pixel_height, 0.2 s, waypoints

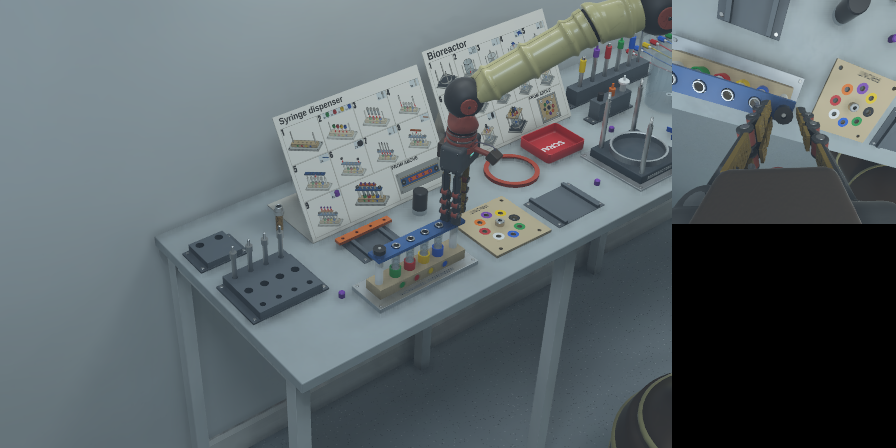R 252 1321 1845, 0 100 1, 55 -1 84, 36. Base. Camera 1460, 0 59 81, 100 1 0

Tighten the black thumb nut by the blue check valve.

R455208139500442500500 B500500500
